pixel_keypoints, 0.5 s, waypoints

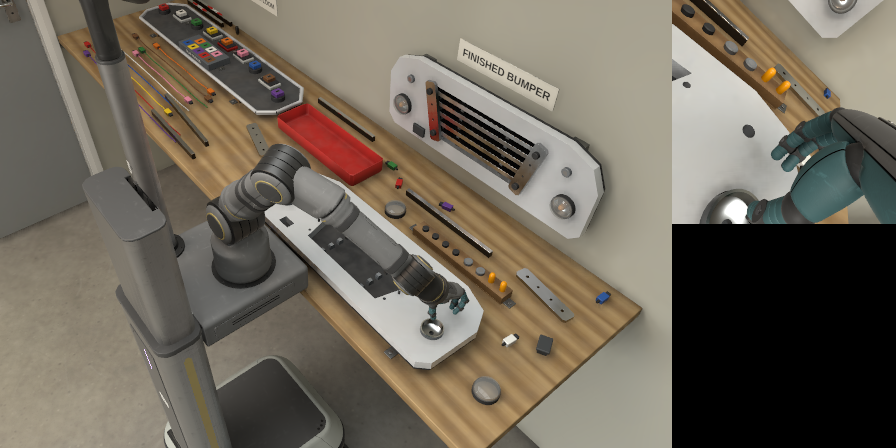R 237 190 1323, 0 71 70, 90 -30 30, 39, tips 13 11 105, 20 63 106, 5 62 105. Base. Camera 1162, 0 -71 -70

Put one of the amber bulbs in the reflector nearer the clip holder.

R666523546649586543663571544t499507500i500496500m500497499 B500500500
